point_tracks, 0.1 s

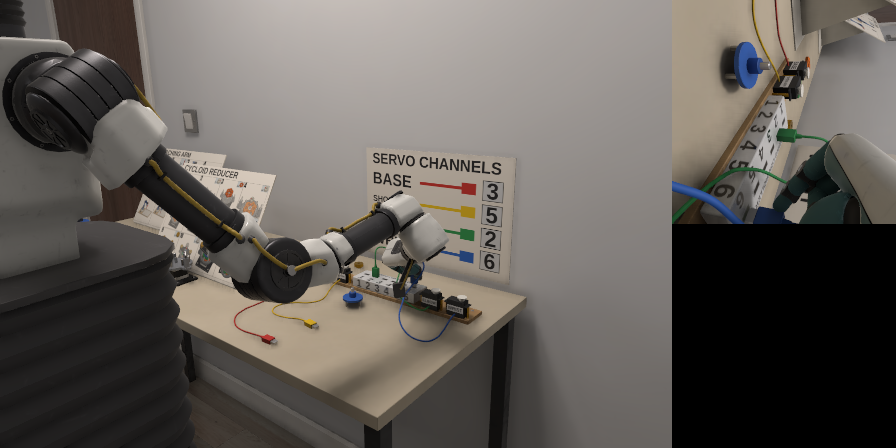R 170 113 1150, 48 48 74, -76 -20 62, 4, tips 15 34 125, 16 60 126, 7 45 63, -10 43 57, -22 41 51. Base. Camera 492, -4 -96 -27
0: (389.7, 249.8, 1.062)
1: (415.7, 274.8, 1.143)
2: (406.8, 272.1, 1.158)
3: (0.015, 0.034, 0.125)
4: (0.016, 0.060, 0.126)
5: (0.007, 0.045, 0.063)
6: (-0.010, 0.043, 0.057)
7: (-0.022, 0.041, 0.051)
base: (0.000, 0.000, 0.000)

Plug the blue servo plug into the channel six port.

0: (389.7, 251.2, 1.063)
1: (414.9, 275.8, 1.145)
2: (407.3, 273.4, 1.158)
3: (0.015, 0.043, 0.121)
4: (0.017, 0.050, 0.123)
6: (-0.010, 0.043, 0.056)
7: (-0.021, 0.041, 0.052)
